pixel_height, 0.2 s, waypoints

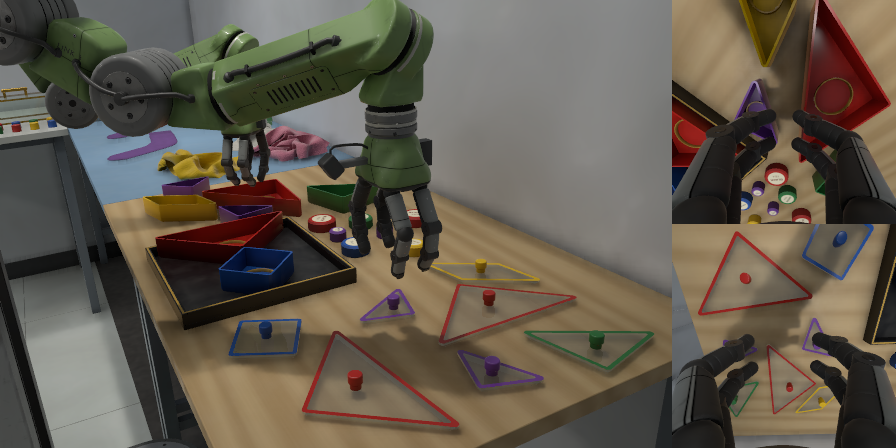R 55 309 689, 0 100 0, -44 0 90, 64, tips 18 -40 147, 18 40 147, -18 40 147, -18 -40 147. L -198 353 1194, 0 100 -3, 37 2 93, 18, tips 18 17 147, 18 -17 146, -18 -17 146, -18 17 146. Base. Camera 444, -2 36 93, 100 5 0

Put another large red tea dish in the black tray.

R392250135500500500501t500500500i500500500m500500500r500500500 L247182066503501500501t500500499i500499500m500500500r500500500 B500500500
